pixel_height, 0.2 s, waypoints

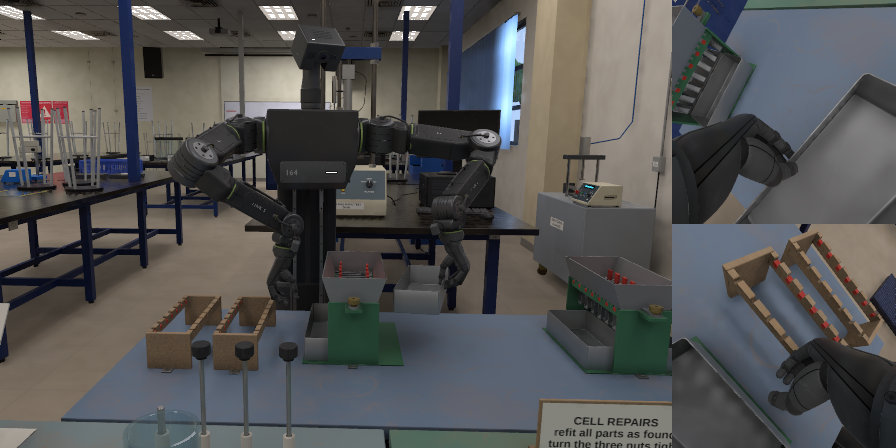R -120 442 1379, 50 87 5, -86 50 -10, 18, tips 13 24 104, 18 55 105, 4 54 105, -11 55 102, -24 57 92. L 295 396 1375, -43 88 20, -80 -47 37, 2, tips 14 -30 104, 18 -46 106, 3 -45 104, -10 -40 102, -23 -41 92. Base. Camera 562, 0 17 99, 100 -1 0

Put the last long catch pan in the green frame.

R289297120500499499501t500500500i500500500m500500500r500500500l500500500 L430292140500474501498t500487496i499510496m500502499r501502499l500500500 B500500500
